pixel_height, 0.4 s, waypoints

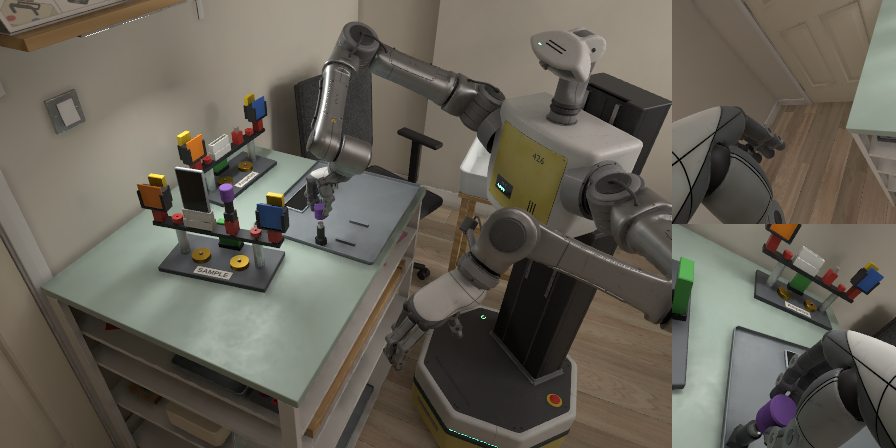R -40 747 1041, 0 100 0, -60 0 80, 24, tips 15 30 134, 26 70 136, 7 70 135, -11 45 61. L 147 639 517, 0 100 0, 93 0 38, 104, tips 9 10 133, 25 -112 135, 6 -113 135, -11 -113 131. Base. Camera 872, 0 61 79, 100 0 0

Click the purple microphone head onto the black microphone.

R320211113500500503485t502523493i497486496m499490496r500502499 L423339233500500500500 B500500500
